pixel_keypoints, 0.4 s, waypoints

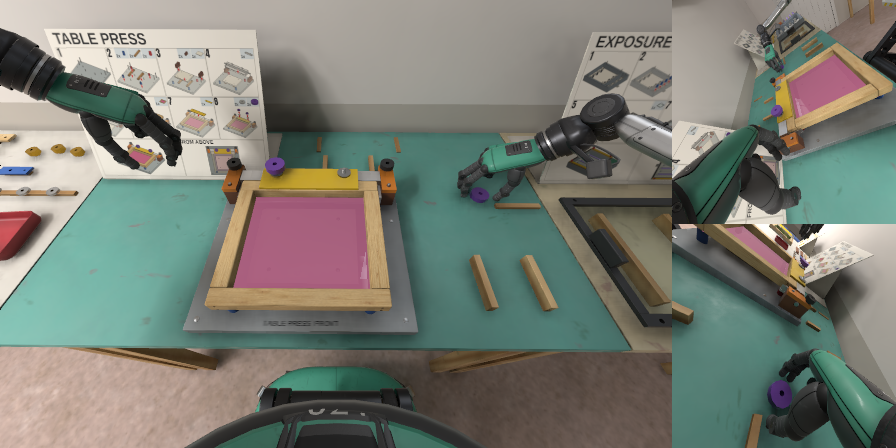R 336 -71 568, 0 57 82, -96 -22 15, 56, tips 14 11 125, 24 83 126, 6 82 125, -10 40 66, -22 39 60. L -321 -113 429, -1 58 82, -97 20 -16, 46, tips 15 -16 125, 23 -77 125, 6 -78 125, -10 -40 66, -21 -39 60. Base. Head 0 46. Camera 441, 0 -57 -82

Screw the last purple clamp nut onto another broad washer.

R673389500655455503632449497t501512500i500487500m500487500r500500500l500500500 L263297499t500500500i500500500m500500500r500500500l500500500
